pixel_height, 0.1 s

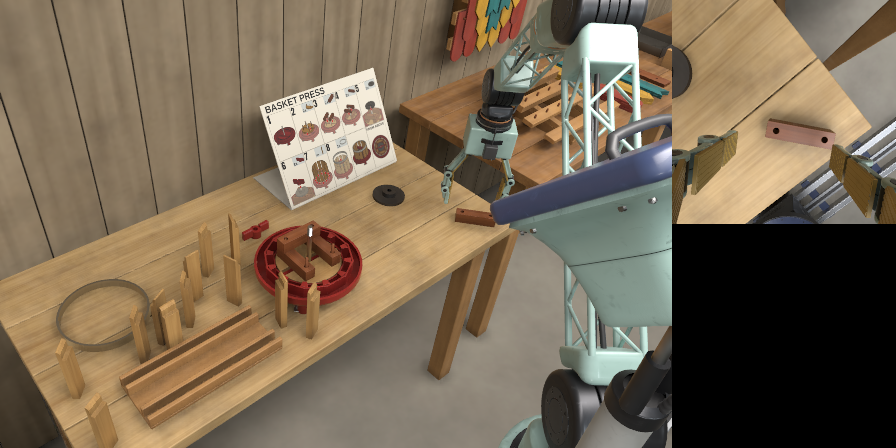R 437 1010 1328, -2 100 -2, 99 2 -11, 128. Base. Camera 1096, 4 64 76, 100 -6 0

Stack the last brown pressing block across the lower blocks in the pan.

R477201069502504498500
